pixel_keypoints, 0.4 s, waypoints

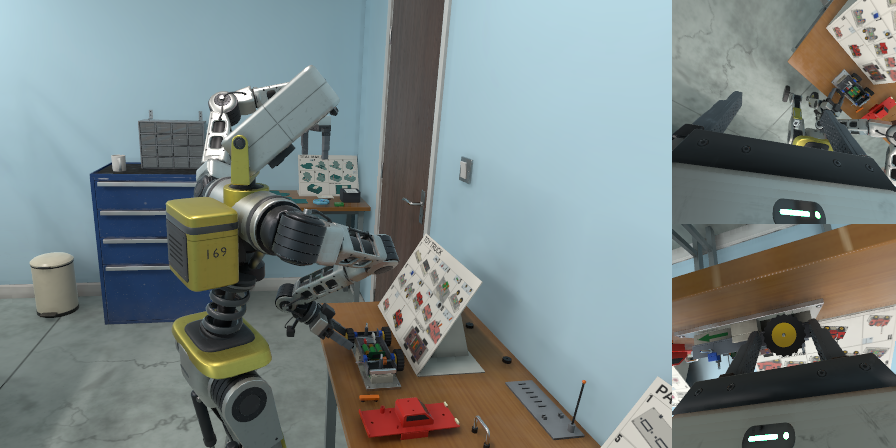R 28 321 1354, 75 59 29, -15 -27 95, 67. L -69 -227 1544, -4 96 27, 57 24 -78, 110. Base. Camera 721, 4 -96 -27

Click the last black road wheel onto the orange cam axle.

R477628497512674498507651498 L479336500 B500500500
